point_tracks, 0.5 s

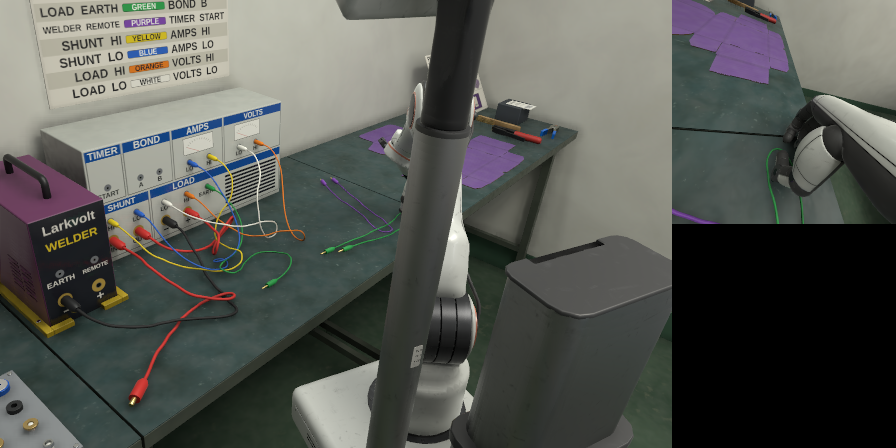R 235 -27 1569, -18 75 64, 89 -16 43, 7, tips 25 47 154, 25 88 156, 9 62 103, -14 57 89, -31 57 80. Base. Camera 717, 8 -87 -49
0: (427.3, 180.8, 1.493)
1: (411.7, 214.5, 1.564)
2: (419.2, 213.1, 1.575)
3: (0.025, 0.047, 0.154)
4: (0.025, 0.088, 0.156)
5: (0.009, 0.062, 0.103)
6: (-0.014, 0.057, 0.089)
7: (-0.031, 0.057, 0.080)
base: (0.000, 0.000, 0.000)

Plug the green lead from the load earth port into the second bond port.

0: (426.4, 158.7, 1.451)
1: (409.5, 195.3, 1.516)
2: (417.6, 193.8, 1.531)
4: (0.024, 0.092, 0.156)
5: (0.008, 0.062, 0.105)
6: (-0.014, 0.057, 0.094)
7: (-0.030, 0.055, 0.085)
